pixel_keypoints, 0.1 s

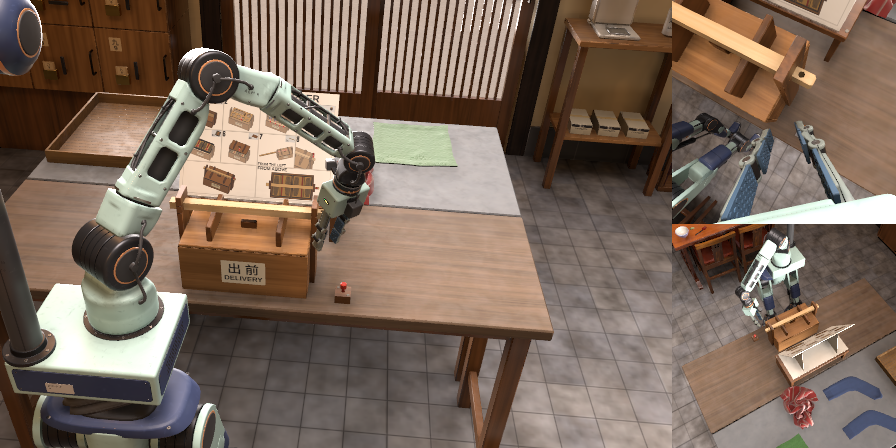R -20 33 1576, -24 65 73, 77 -33 55, 40. Base. Camera 1931, 5 -82 -58

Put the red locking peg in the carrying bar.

R520482511499542506514526510 B500500500
